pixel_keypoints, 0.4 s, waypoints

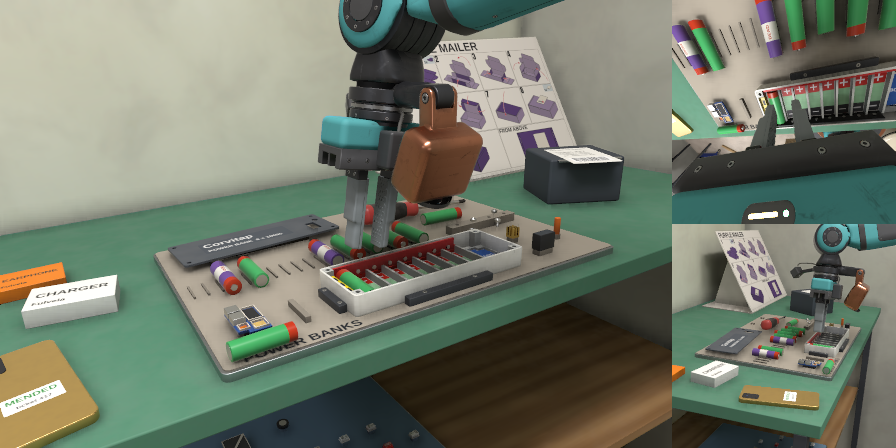R 33 12 551, -10 97 24, 87 -3 49, 22. Camera 1106, -5 -95 -32

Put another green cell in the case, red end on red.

R488344614495495645524476633
